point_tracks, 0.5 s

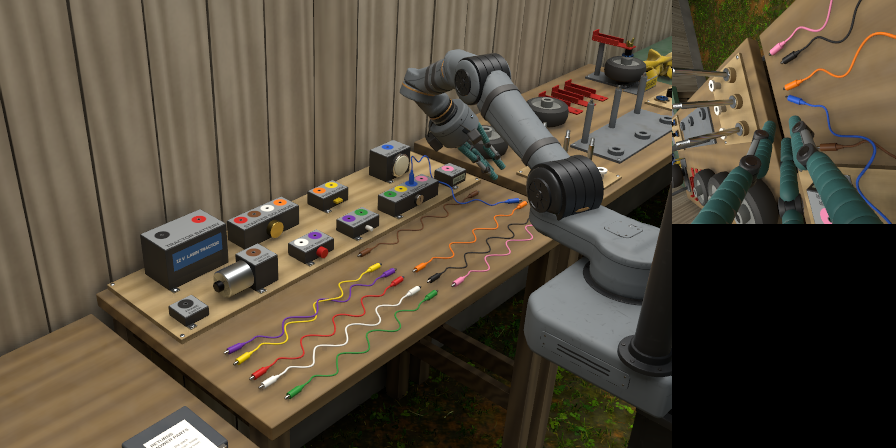R 375 -130 1937, 64 58 50, -27 78 -57, 21. Base. Camera 937, 1 -87 -50
0: (464.4, 136.0, 1.877)
1: (494.3, 161.7, 1.948)
2: (491.5, 174.6, 1.925)
base: (0.000, 0.000, 0.000)

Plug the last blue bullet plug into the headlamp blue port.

0: (460.8, 155.4, 1.900)
1: (495.0, 173.6, 1.969)
2: (495.0, 186.8, 1.945)
